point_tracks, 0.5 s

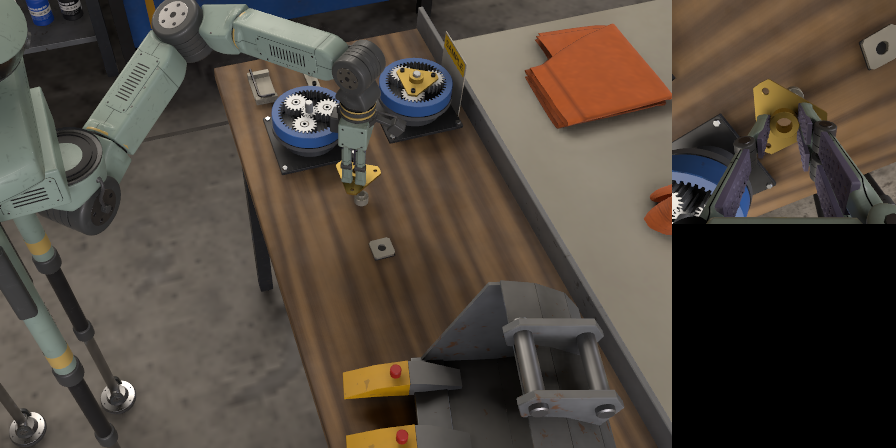R 38 -106 1485, 0 62 79, -23 77 -60, 29. Base. Camera 1181, 0 -62 -79
0: (356.4, 121.3, 1.391)
1: (358.1, 157.7, 1.500)
2: (352.4, 176.4, 1.471)
base: (0.000, 0.000, 0.000)

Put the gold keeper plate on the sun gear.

0: (321.3, 53.0, 1.399)
1: (323.6, 99.2, 1.500)
2: (321.0, 106.4, 1.488)
